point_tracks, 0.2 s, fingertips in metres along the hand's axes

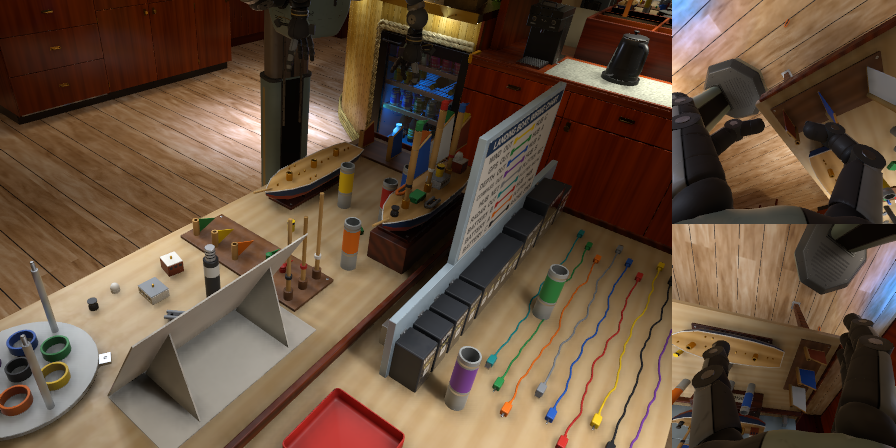R -133 -573 1801, -7 82 57, 35 -52 78, 126, tips 0 -75 145, 23 74 147, 0 74 147, -23 74 147. L 273 -541 1950, -7 82 57, 29 56 -77, 40, tips 0 30 129, 23 -100 132, 0 -28 130, -23 -102 129. Base. Camera 1726, 7 -82 -57
0: (298.3, 24.9, 1.733)
1: (288.4, 66.0, 1.744)
2: (305.3, 54.9, 1.859)
3 thumb: (0.000, -0.075, 0.145)
4 index: (0.023, 0.074, 0.147)
5 middle: (0.000, 0.074, 0.147)
6 ring: (-0.023, 0.074, 0.147)
10: (411.3, 49.3, 1.881)
11: (409.7, 84.0, 1.927)
12: (403.4, 78.4, 1.973)
13 thumb: (0.000, 0.030, 0.129)
14 index: (0.023, -0.100, 0.132)
15 middle: (0.000, -0.028, 0.130)
16 ring: (-0.023, -0.102, 0.129)
base: (0.000, 0.000, 0.000)

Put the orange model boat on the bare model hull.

0: (298.3, 24.8, 1.733)
1: (288.5, 65.9, 1.745)
2: (305.4, 54.8, 1.859)
10: (411.3, 49.2, 1.882)
11: (409.7, 83.9, 1.927)
12: (403.4, 78.3, 1.974)
14 index: (0.023, -0.103, 0.128)
16 ring: (-0.023, -0.103, 0.129)
base: (-0.007, 0.059, -0.054)
